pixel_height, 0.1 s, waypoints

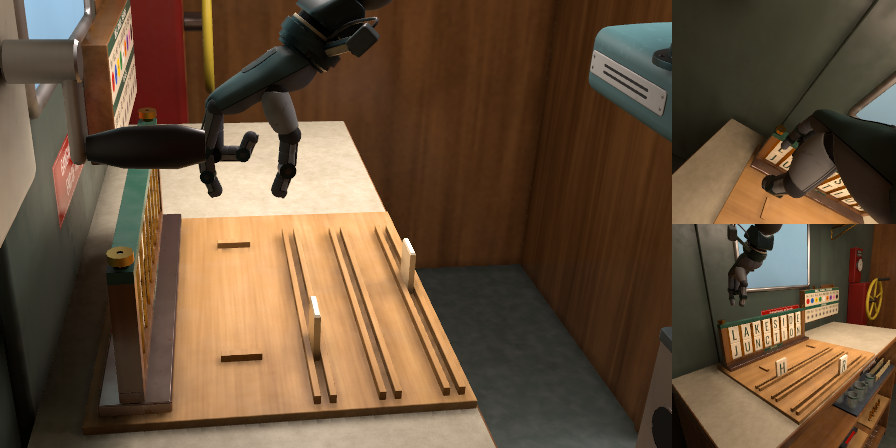R -79 319 752, 1 98 -19, -100 0 -5, 31, tips 15 15 124, 15 78 125, 7 44 74. Base. Camera 597, 1 43 90, 100 -3 0

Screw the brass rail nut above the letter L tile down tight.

done
